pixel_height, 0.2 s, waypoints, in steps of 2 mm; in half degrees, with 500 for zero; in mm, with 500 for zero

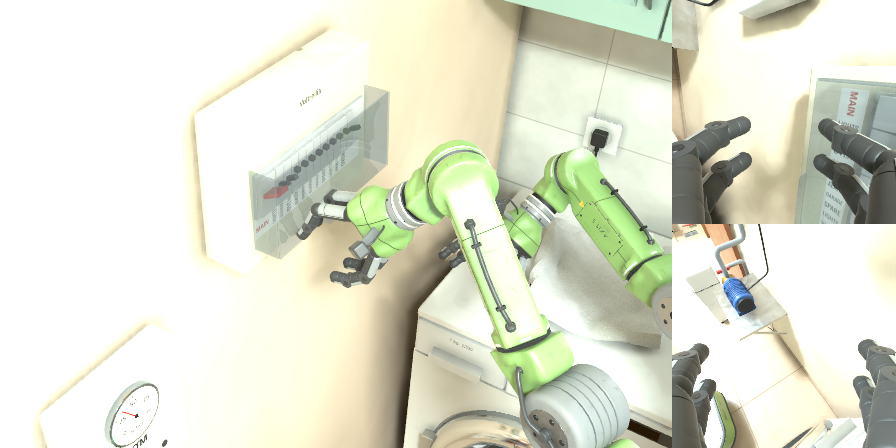R 262 996 1152, -66 66 -36, -43 7 90, 126, tips 18 -74 147, 18 74 147, -18 74 147, -18 -74 147. L 6 758 941, -62 71 35, -61 -71 36, 59, tips 18 38 147, 18 -37 146, -18 -38 147, -18 36 147. Camera 2103, 1 61 80, 100 -2 0

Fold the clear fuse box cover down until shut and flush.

R472278554 L321245671500500500499i500500500m500500500r500502500
